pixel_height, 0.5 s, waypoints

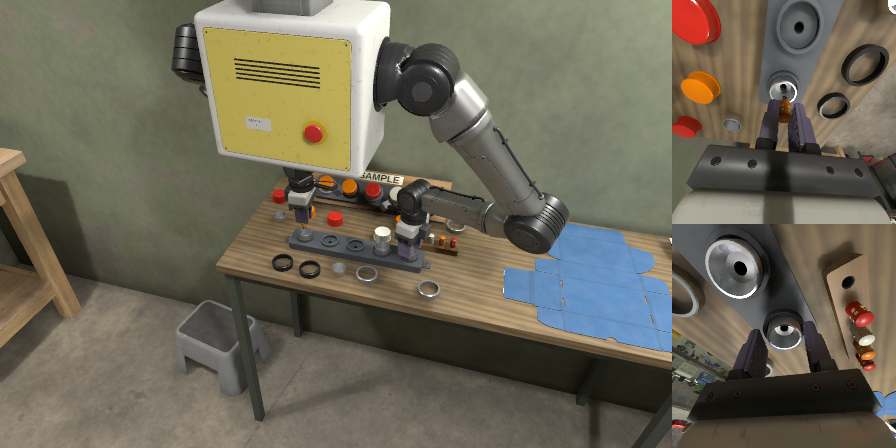R 197 858 1008, 0 100 0, 59 0 80, 47. L -102 814 1099, 0 100 0, -24 0 -97, 15. Base. Camera 914, -1 61 79, 100 1 0

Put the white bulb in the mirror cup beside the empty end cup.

R427230075500480500500 L303215100500499499496 B500500500
